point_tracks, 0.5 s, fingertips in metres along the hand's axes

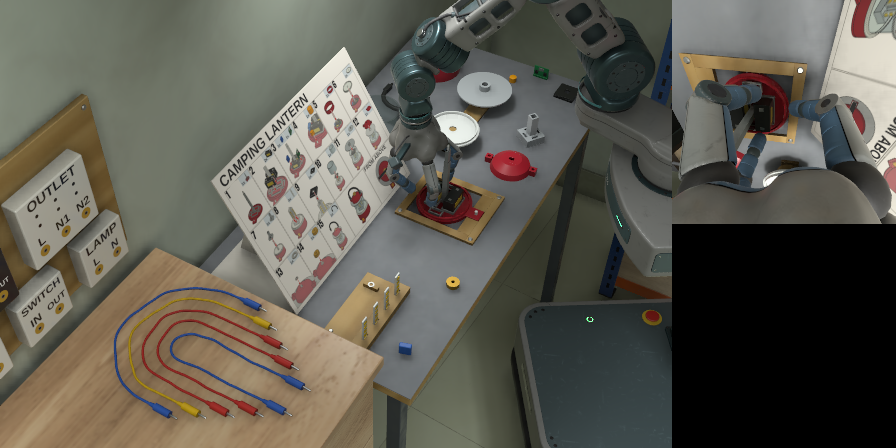R 168 -83 1894, 12 69 72, -29 -67 69, 160, tips 0 -52 157, 22 0 158, 0 130 132, -52 0 158. Base. Camera 1370, -3 -68 -73
0: (416.8, 134.8, 1.808)
1: (437.4, 211.0, 1.832)
2: (404.9, 152.5, 1.956)
3 thumb: (0.000, -0.052, 0.157)
4 index: (0.022, 0.000, 0.158)
5 middle: (0.000, 0.130, 0.132)
6 ring: (-0.052, 0.000, 0.158)
base: (0.000, 0.000, 0.000)

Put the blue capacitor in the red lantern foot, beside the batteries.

0: (417.7, 125.4, 1.791)
1: (438.4, 202.4, 1.815)
2: (405.6, 144.0, 1.939)
4 index: (0.023, 0.000, 0.158)
